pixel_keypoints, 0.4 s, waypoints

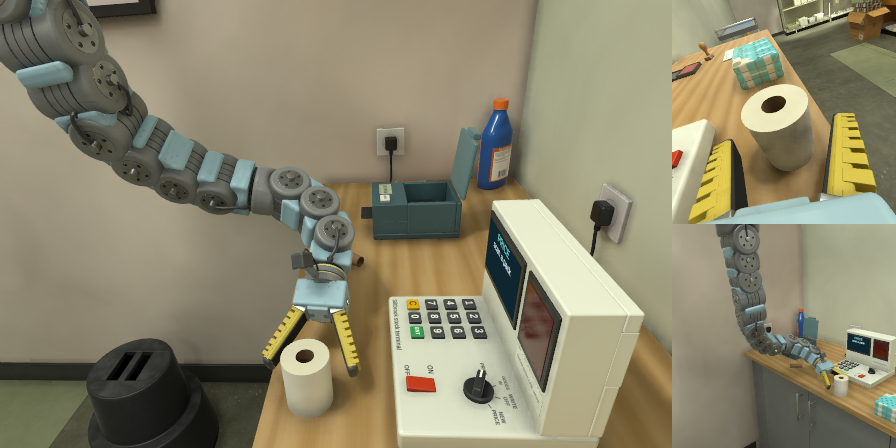R -37 205 575, -14 77 -62, -98 -3 18, 92. Base. Camera 482, -6 -89 -45

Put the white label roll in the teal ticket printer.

R485615486511736485433725485 B500500500
